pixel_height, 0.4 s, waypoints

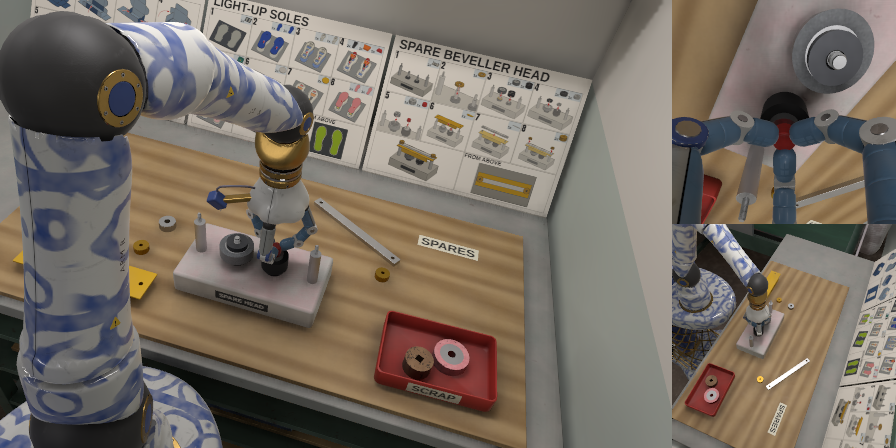R -20 616 596, 0 100 0, 25 0 97, 12, tips 0 -13 132, 12 7 132, -12 8 132. Base. Camera 721, 9 67 73, 99 -13 0

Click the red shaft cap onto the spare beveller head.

R275249105500500500512t500492500i506504501m494503500 B500500500
